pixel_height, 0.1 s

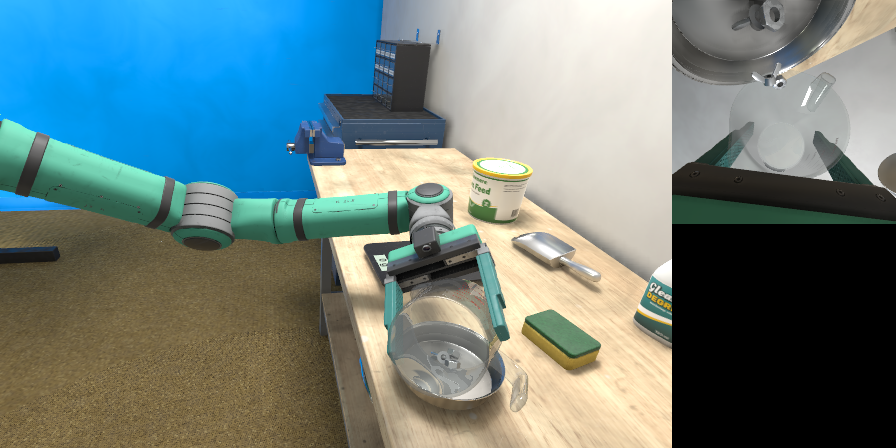R 133 314 356, -12 14 -98, 85 -49 -18, 110. Camera 454, 1 44 90, 100 -3 0

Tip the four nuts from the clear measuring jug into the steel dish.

R446332143493500504490
